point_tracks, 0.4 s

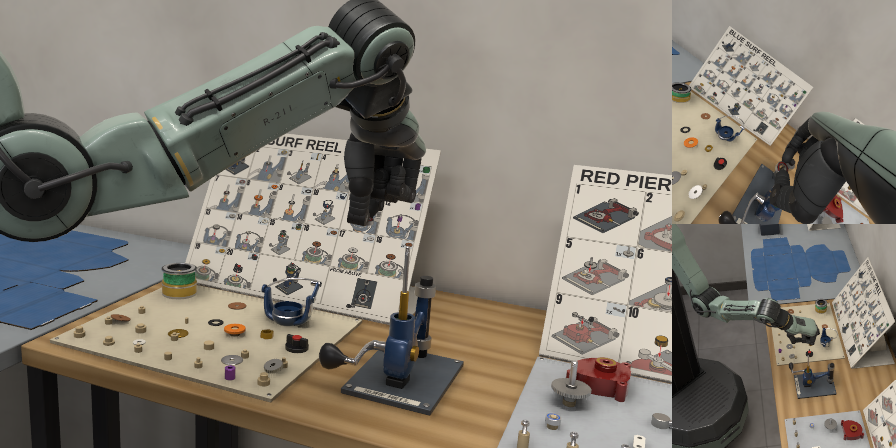R 40 -2 922, -9 94 32, 36 -27 89, 6, tips 23 38 129, 24 72 131, 8 54 78, -13 51 69. Base. Camera 440, 5 -97 -25
0: (377.6, 127.1, 0.884)
1: (363.8, 224.1, 0.911)
2: (370.5, 218.7, 0.934)
3: (0.023, 0.038, 0.129)
4: (0.024, 0.072, 0.131)
5: (0.008, 0.054, 0.078)
6: (-0.013, 0.051, 0.069)
base: (0.000, 0.000, 0.000)

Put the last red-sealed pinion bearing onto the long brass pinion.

0: (416.6, 126.6, 0.874)
1: (406.4, 225.0, 0.901)
2: (411.5, 220.9, 0.918)
3: (0.022, 0.042, 0.127)
4: (0.025, 0.068, 0.129)
5: (0.008, 0.053, 0.079)
6: (-0.013, 0.051, 0.070)
